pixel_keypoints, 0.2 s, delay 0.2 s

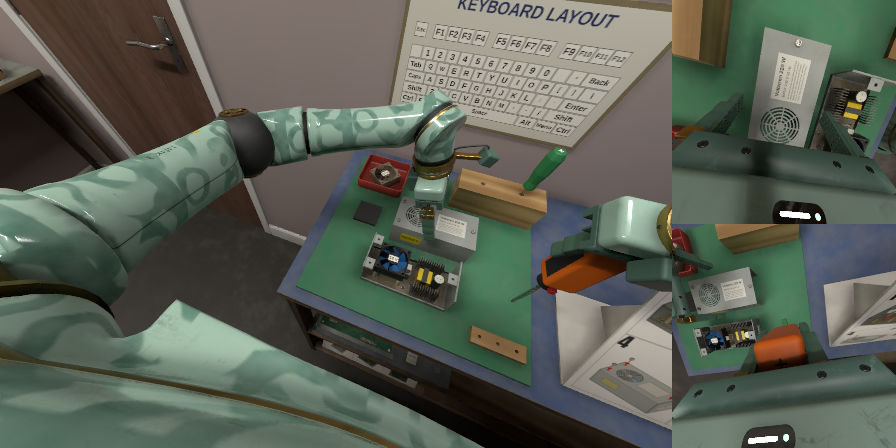R 324 41 335, 11 27 96, 94 29 -19, 42. L 209 -22 544, 28 64 71, -38 76 -53, 108. Base. Camera 1347, 0 -56 -83

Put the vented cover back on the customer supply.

R855514495723536494767554500 L596449575591540569601475560 B500500500
